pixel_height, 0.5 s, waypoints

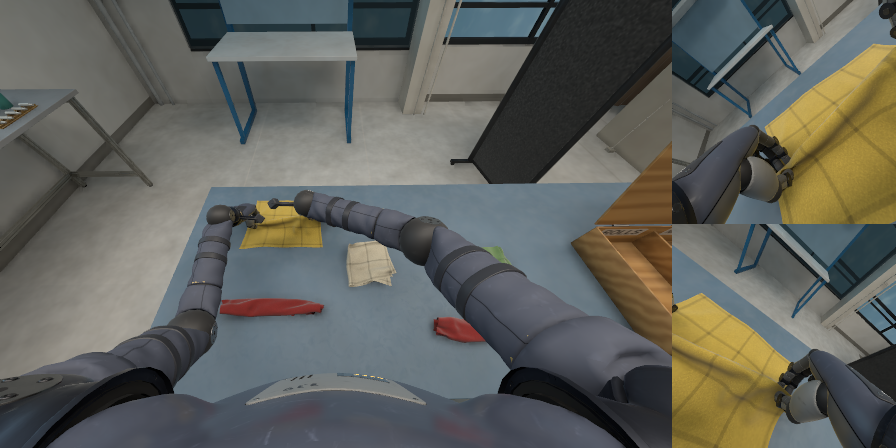R -87 649 499, 0 100 0, 4 0 100, 0, tips 17 44 122, 22 58 125, 4 58 125, -13 53 122, -28 55 109. L -311 701 500, 0 100 3, -4 3 -100, 5, tips 16 -41 122, 21 -62 125, 4 -60 124, -13 -59 122, -28 -61 109. Base. Head 0 54. Camera 715, 0 81 58, 100 0 0

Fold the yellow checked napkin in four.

R311216066t500508497i499493497m500498499r500500500l500500500 L254224014500500500495t501493497i499508498m500502500r500502500l500502500 B500500500 E500500
